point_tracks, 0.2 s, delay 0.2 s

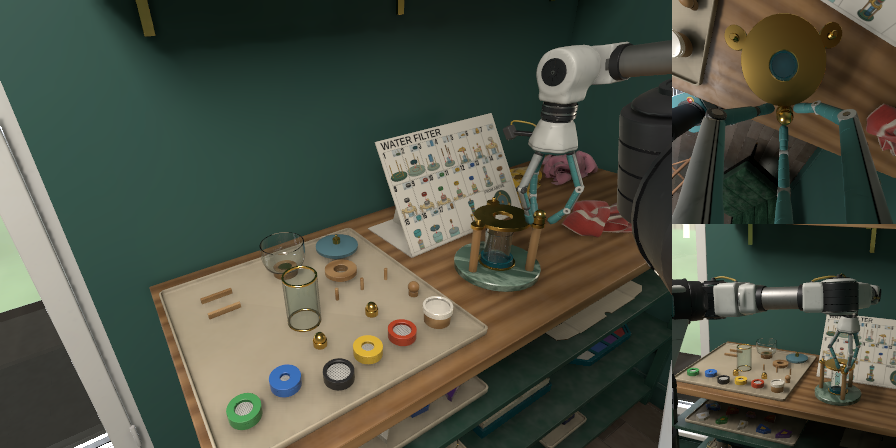R 426 -17 873, 6 88 46, 90 -25 36, 34, tips 0 -23 200, 20 12 200, -21 12 200. Base. Camera 575, -6 -88 -47
0: (548.3, 160.3, 0.817)
1: (528.5, 218.0, 0.863)
2: (547.1, 211.7, 0.883)
3: (0.000, -0.023, 0.200)
4: (0.020, 0.012, 0.200)
5: (-0.021, 0.012, 0.200)
base: (0.000, 0.000, 0.000)

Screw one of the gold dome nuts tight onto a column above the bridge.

0: (548.4, 160.7, 0.817)
1: (541.7, 220.8, 0.851)
2: (534.8, 209.9, 0.895)
3: (0.000, -0.020, 0.200)
4: (0.017, 0.010, 0.200)
5: (-0.018, 0.011, 0.200)
